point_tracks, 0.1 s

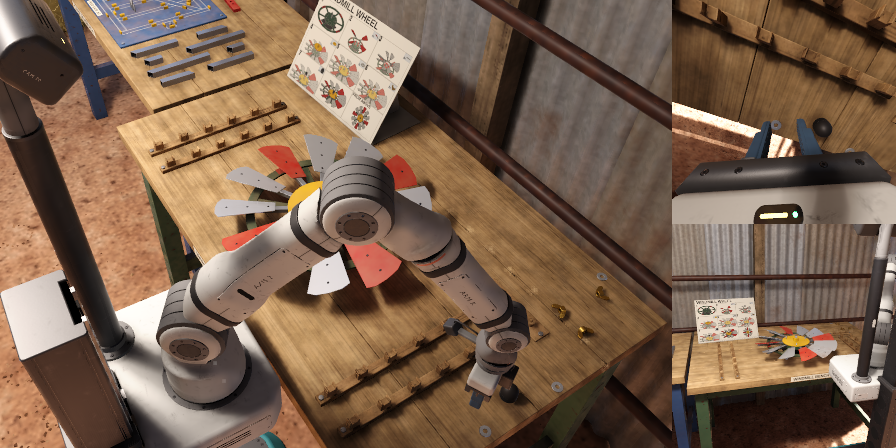R 273 319 1237, -2 68 73, 52 -62 59, 36. Base. Camera 1202, 2 -68 -73
0: (492.4, 358.4, 1.149)
1: (473.8, 403.3, 1.221)
2: (485.4, 380.6, 1.254)
base: (0.000, 0.000, 0.000)

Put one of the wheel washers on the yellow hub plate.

0: (502.5, 380.0, 1.150)
1: (483.5, 424.2, 1.221)
2: (494.6, 400.9, 1.254)
